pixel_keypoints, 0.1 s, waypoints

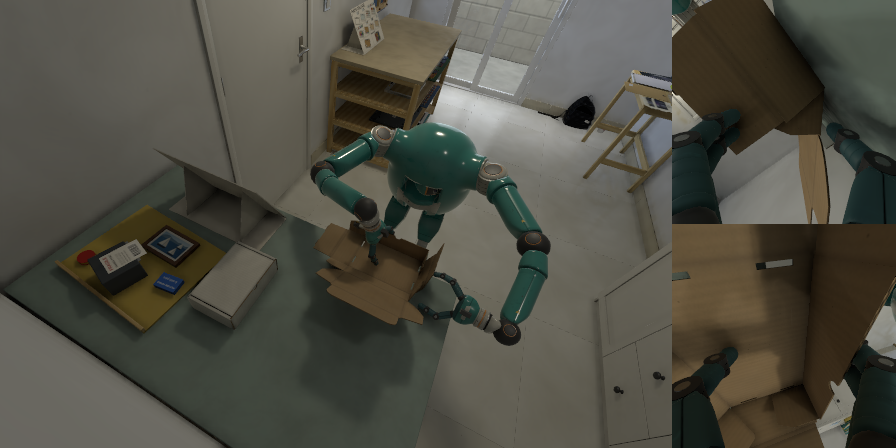R 170 88 1147, 34 57 75, 47 -79 38, 102, tips 0 -60 145, 12 59 147, -12 57 147. L 299 213 1001, -81 -42 40, -38 91 17, 96, tips 0 57 146, 12 -56 146, -12 -58 146. Base. Camera 1794, 7 -65 -75

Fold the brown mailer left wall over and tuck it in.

R536512507538555514551519505t500503501i500500500m500497501 L626629499581624500599573499t500502500i500498501m500499501 B501500500
